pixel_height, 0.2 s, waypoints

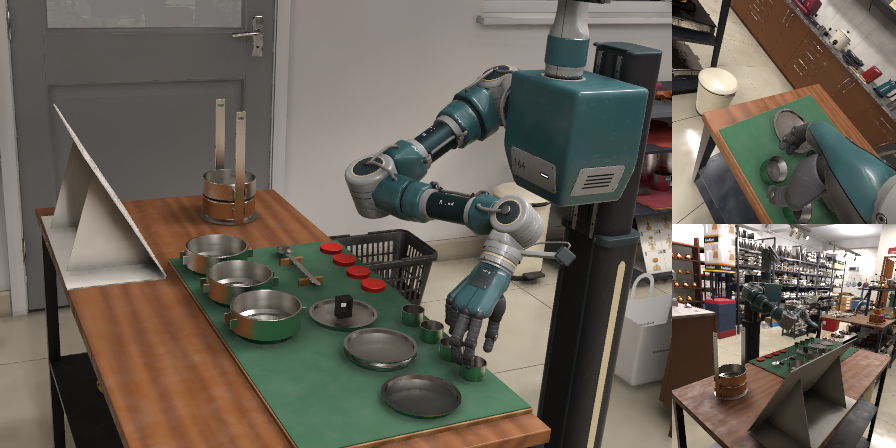R 265 679 1297, -1 100 -1, -65 -1 -76, 54, tips 15 12 125, 24 81 125, 6 82 125, -10 40 66, -21 39 60. Base. Camera 737, 2 34 94, 100 -5 0

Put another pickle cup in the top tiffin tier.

R475358045500500500501t500499500i500500500m500500500r500500500l500500500 B500501500
